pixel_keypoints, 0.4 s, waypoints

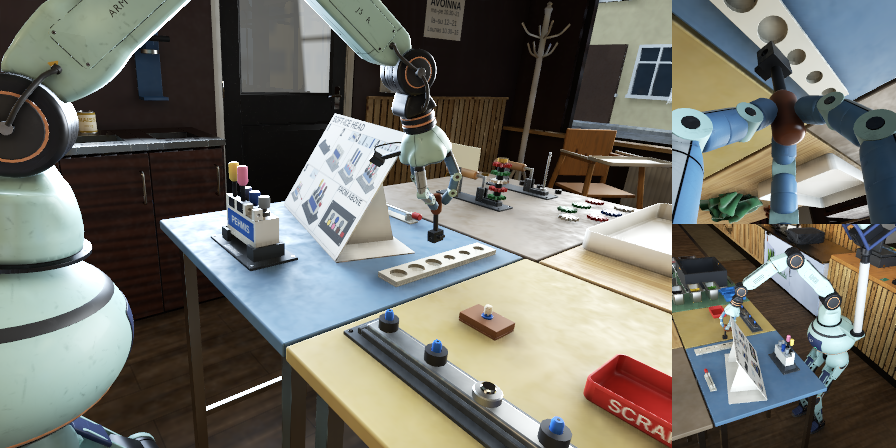R 195 -47 853, 29 84 45, 49 -54 68, 15, tips 0 -14 145, 14 9 146, -14 8 146. Base. Camera 378, 4 -94 -33

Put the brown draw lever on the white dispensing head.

R542358375551464384551441411t500529479i461477463m539479465
